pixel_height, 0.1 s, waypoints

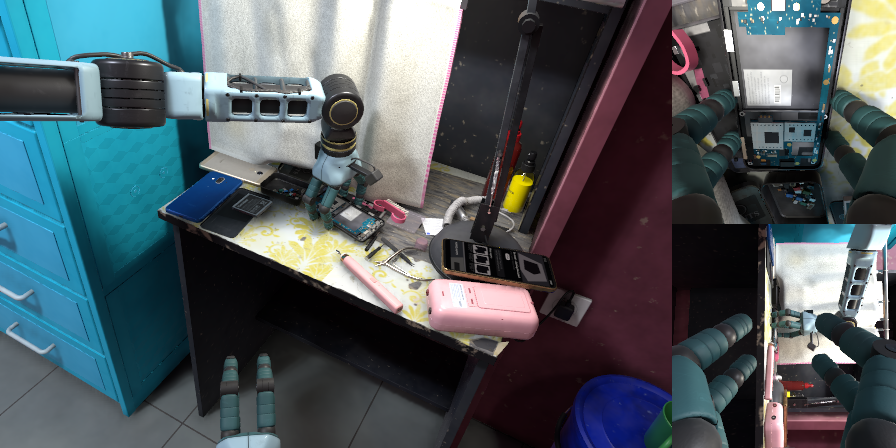R -55 513 342, -15 1 99, 0 -100 1, 46, tips 19 -31 131, 19 31 131, -19 31 131, -19 -31 131. L 52 541 746, 7 99 9, -65 11 -75, 67, tips 19 41 131, 19 -42 131, -19 -42 131, -19 41 131. Camera 560, 6 61 79, 100 -10 0

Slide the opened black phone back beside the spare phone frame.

R247382047501501500501t500500500i500501500m500500500r500500500 L335207019500501500506t500503500i500497500m500497500r500503500
